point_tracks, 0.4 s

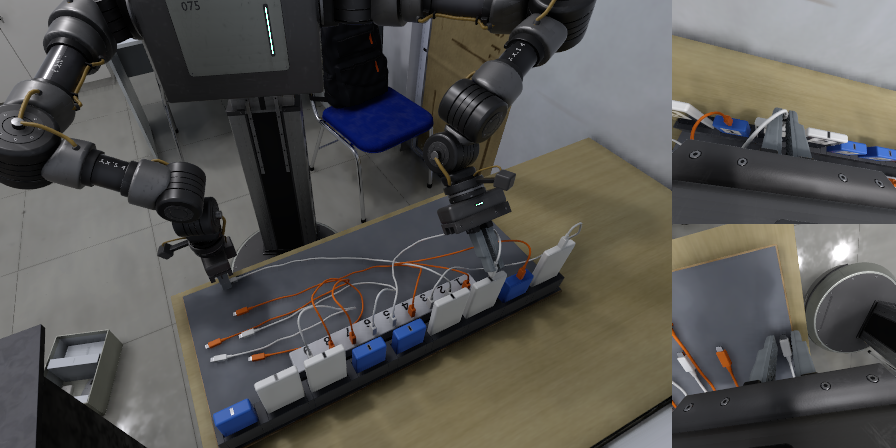R -253 126 920, 5 67 74, -44 -65 62, 20. L 272 68 707, 35 94 0, -91 34 -25, 7. Base. Camera 1529, -5 -67 -74
0: (208.5, 245.2, 0.831)
1: (225.7, 285.2, 0.907)
2: (220.8, 272.2, 0.932)
10: (467.6, 197.5, 0.706)
11: (485.4, 265.1, 0.704)
12: (497.9, 259.5, 0.710)
base: (0.000, 0.000, 0.000)

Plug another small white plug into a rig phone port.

0: (208.9, 247.0, 0.835)
1: (224.8, 283.3, 0.918)
2: (222.3, 276.8, 0.930)
10: (468.1, 201.2, 0.714)
11: (487.3, 267.4, 0.712)
12: (496.5, 263.2, 0.717)
